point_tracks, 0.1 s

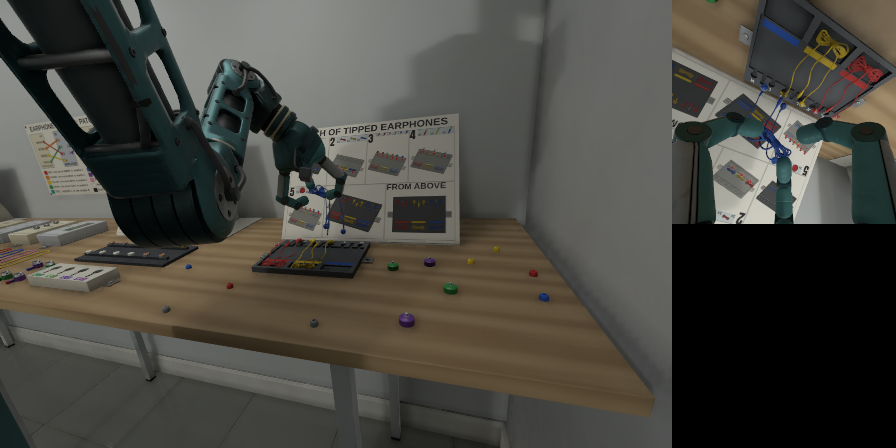R -43 -54 611, 22 68 70, -94 -4 33, 43, tips 0 -34 139, 21 12 134, -27 16 137. Base. Camera 255, -10 -95 -30
0: (295.5, 145.9, 0.526)
1: (328.2, 196.5, 0.601)
2: (299.8, 196.1, 0.622)
3: (0.000, -0.034, 0.139)
4: (0.021, 0.012, 0.134)
5: (-0.027, 0.016, 0.137)
base: (0.000, 0.000, 0.000)

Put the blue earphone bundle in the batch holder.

0: (305.8, 141.1, 0.533)
1: (335.4, 194.1, 0.600)
2: (312.2, 198.9, 0.608)
3: (0.000, -0.030, 0.138)
4: (0.020, 0.012, 0.134)
5: (-0.023, 0.012, 0.135)
